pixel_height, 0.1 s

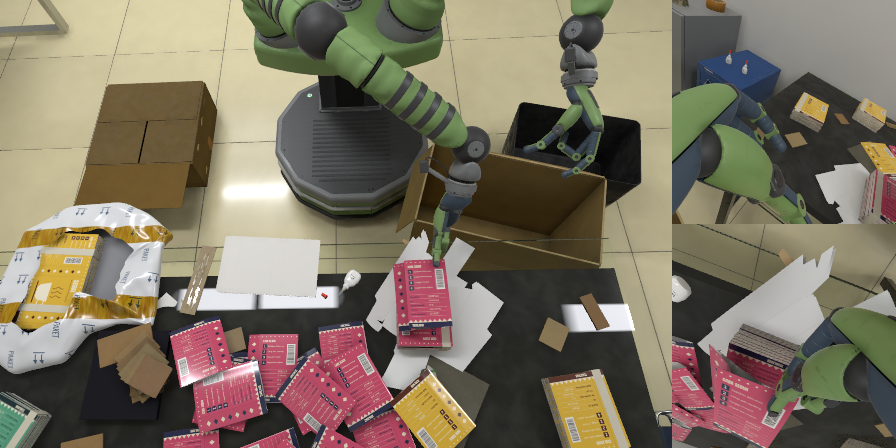R 170 911 326, -23 14 -96, 3 99 14, 0, tips 16 40 145, 15 55 145, 6 34 70. L 397 799 502, -54 64 -54, -71 0 71, 48, tips 15 4 144, 15 -85 144, 7 -33 81. Camera 1035, -5 91 42, 100 5 0

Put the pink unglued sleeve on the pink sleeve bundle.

R445262124500505500500t500514498i502485494m501501498 L548158235500500500501t499501500i500500500m500499500
